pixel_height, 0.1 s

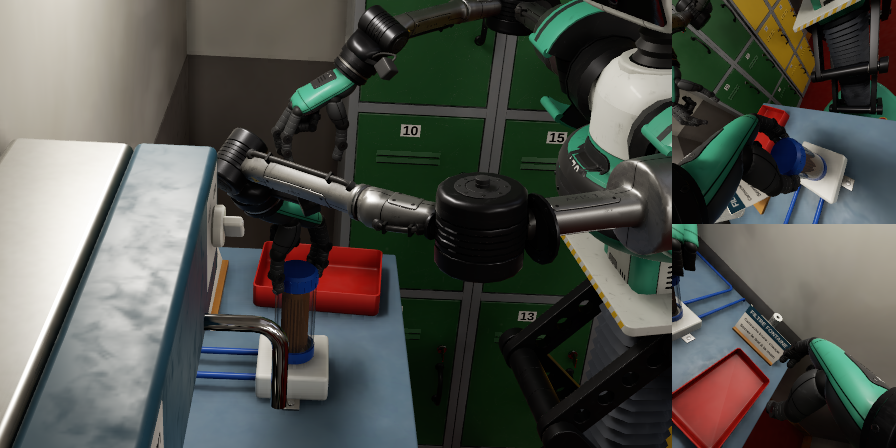R 0 665 1508, 0 100 0, -98 0 -20, 62, tips 15 8 124, 24 86 126, 6 85 125, -10 40 66, -21 39 60. L -14 717 1217, 0 100 -1, -63 -1 -77, 53, tips 14 -12 125, 24 -80 125, 7 -79 126, -10 -40 66, -22 -40 59. Base. Camera 885, 3 46 89, 100 -5 0

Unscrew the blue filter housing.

R312153220500500500501t500499500i500500500m500500500r500500499l500500500 L296274169501444500482t505458488i498520497m499520493r500500497l501500497 B500500500
